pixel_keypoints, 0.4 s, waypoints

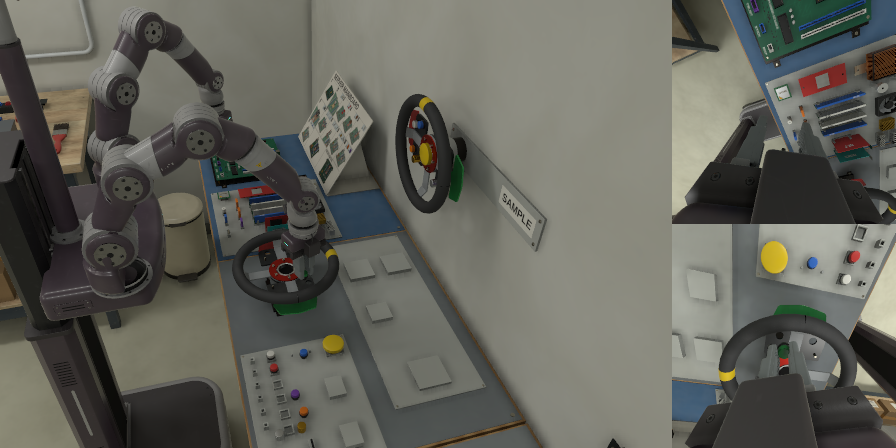R -78 113 1369, -2 79 61, -79 36 -49, 16. L -367 -239 1753, -1 79 61, 97 16 -18, 46. Base. Camera 1951, 2 -79 -61

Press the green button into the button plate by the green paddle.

R469528527472580523466585529 L378332500 B500500500
